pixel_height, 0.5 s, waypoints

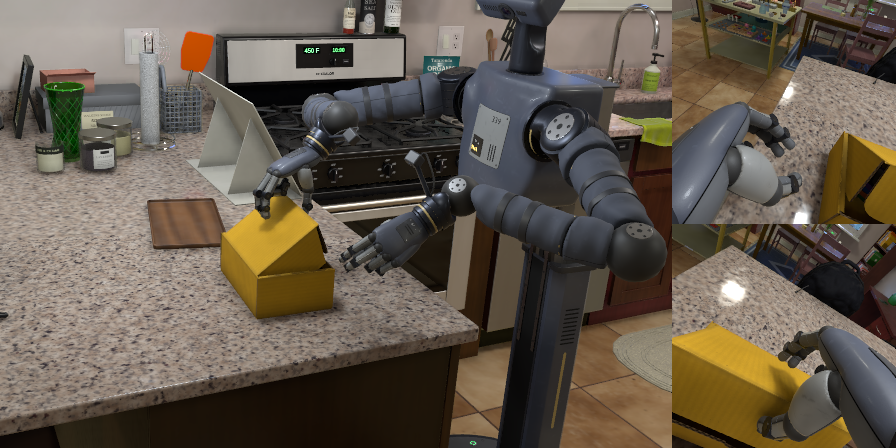R -69 576 1584, -6 98 -18, -91 -13 -39, 67, tips 16 4 124, 24 86 125, 7 86 125, -10 40 66, -22 39 60. L 66 590 1403, -63 69 36, 49 0 87, 26, tips 15 -26 125, 24 -67 125, 6 -67 125, -10 -40 65, -21 -39 59. Base. Camera 735, 2 35 94, 100 -6 0

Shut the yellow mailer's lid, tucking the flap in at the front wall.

R289231117491500522496t498505500i500500500m500500500r500500500l500500500 L354257151498505497499t500500500i500501500m500501500r500499501l500500500 B500500500
